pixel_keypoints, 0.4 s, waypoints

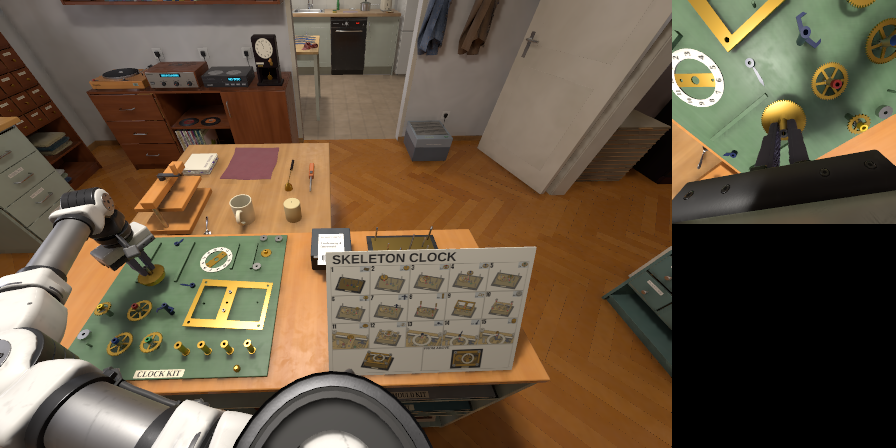R -509 119 686, 0 70 71, -40 65 -64, 11. Base. Camera 660, 0 -70 -71

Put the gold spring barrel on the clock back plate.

R308493451336539453330547463 B500500500
